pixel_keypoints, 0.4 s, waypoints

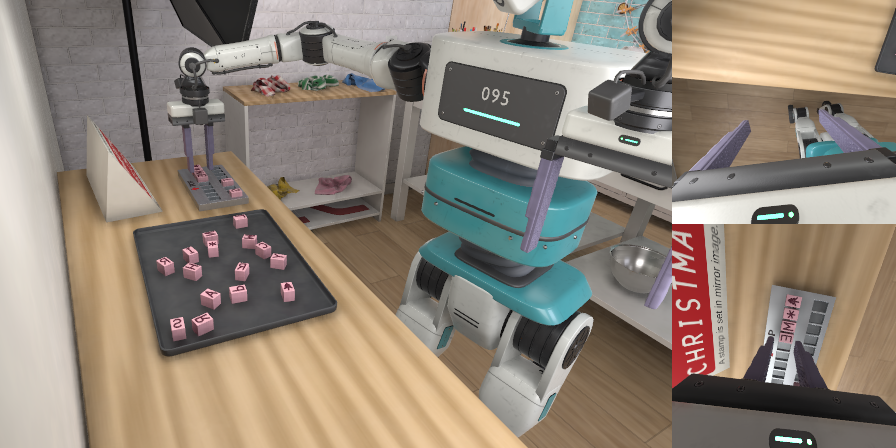R -354 -152 1217, -7 88 47, 86 -19 47, 38. L 287 47 529, -6 88 47, -68 -38 62, 128. Base. Camera 530, 6 -88 -48

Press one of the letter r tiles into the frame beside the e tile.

R354355425347432419369421439 L787412501689521500822606500 B499500500
